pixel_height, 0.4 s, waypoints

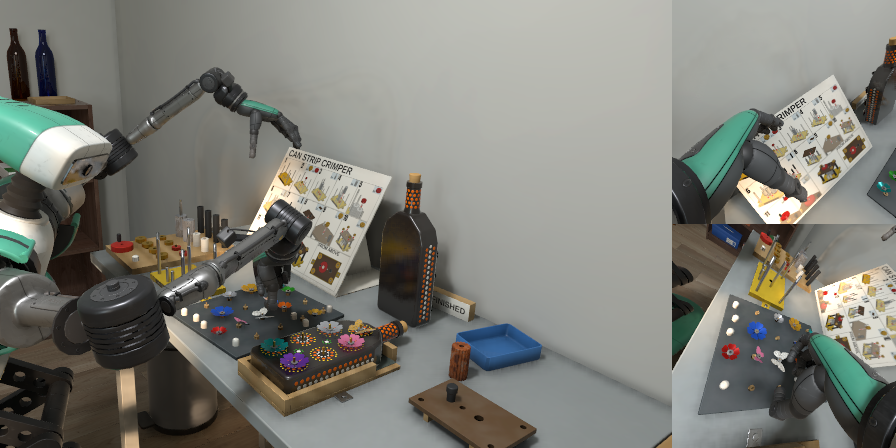R -115 488 1031, 0 100 -1, -33 1 94, 26, tips 16 18 107, 16 76 107, 6 43 75, -10 40 66, -21 39 59. L -139 260 1438, 28 93 -23, -92 19 -34, 96, tips 15 12 123, 21 -106 124, 4 -106 125, -13 -107 122, -28 -104 102. Base. Camera 555, 1 30 95, 100 -4 0

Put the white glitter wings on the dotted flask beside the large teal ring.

R261307033501490500499t500500500i500500500m500501500r500501500l500500499 L274147296 B500500500
